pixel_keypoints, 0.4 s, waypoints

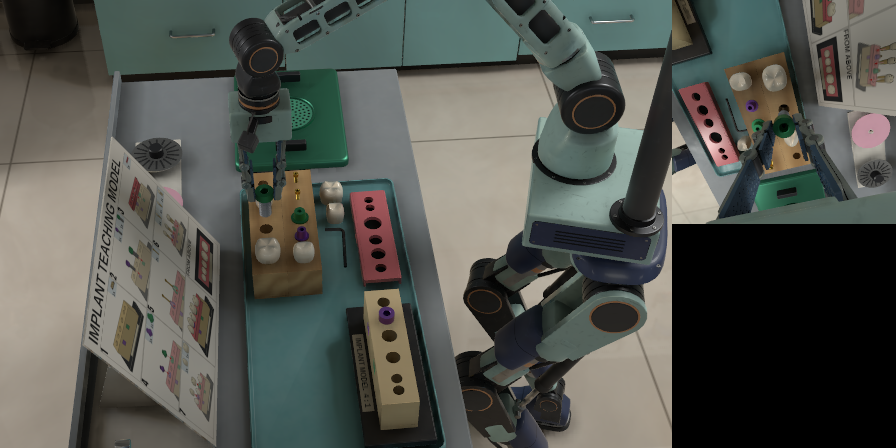R -120 -61 1689, -1 71 71, -99 7 -8, 30. Camera 1318, 0 -71 -71

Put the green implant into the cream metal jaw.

R439350460447434463436438462
